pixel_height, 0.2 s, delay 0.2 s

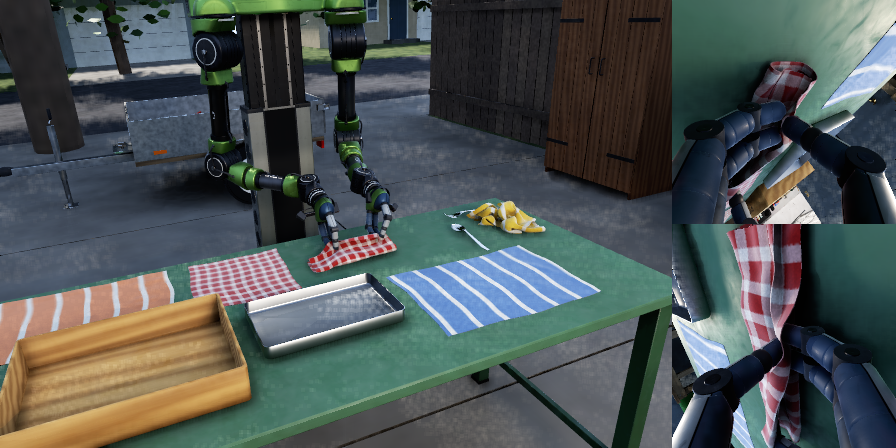R -35 640 1363, 26 74 -62, -28 67 69, 0, tips 0 -4 145, 12 5 148, -12 5 146. L 104 629 1403, 1 67 -74, 58 -61 -54, 0, tips 0 7 142, 12 -7 145, -12 -8 145. Base. Camera 673, -2 39 92, 100 5 0

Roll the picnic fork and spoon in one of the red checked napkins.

R334244034500500500519t500486500i500512499m500513500 L379233044500500500522t500514503i500488502m500489502 B500500500
